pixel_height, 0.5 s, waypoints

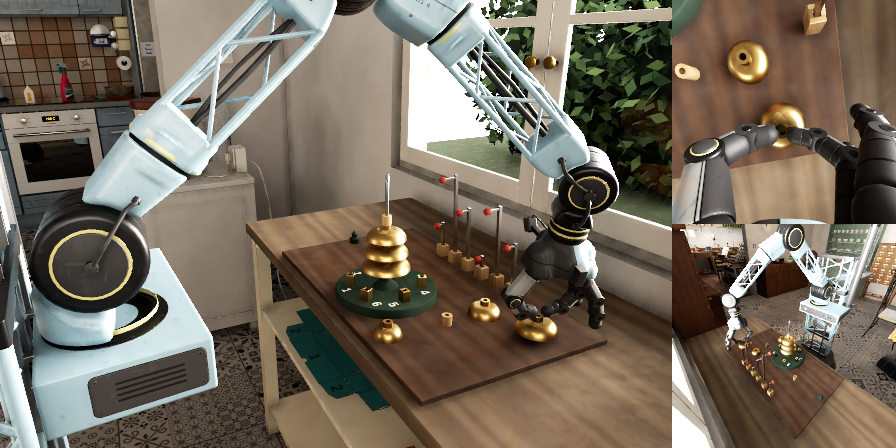R 359 472 825, -4 97 25, 98 -1 19, 10, tips 0 -19 158, 30 95 176, 0 14 161, -30 95 176. Base. Camera 529, -1 33 94, 100 2 0

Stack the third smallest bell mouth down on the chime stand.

R536298086500500500490t500509495i500499500m500486492r500500500 B500500500
